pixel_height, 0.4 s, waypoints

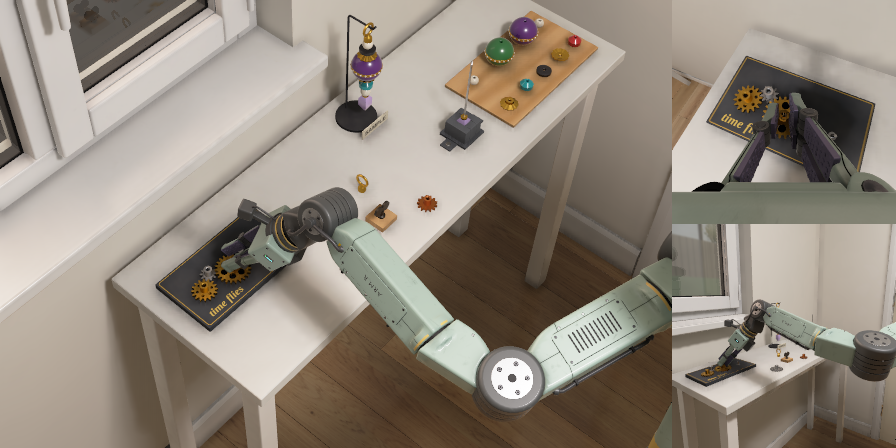R -152 1488 1097, -63 75 21, 32 0 95, 13. Camera 1541, 1 79 62, 100 -1 0

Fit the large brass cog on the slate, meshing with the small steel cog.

R234259049500501500515
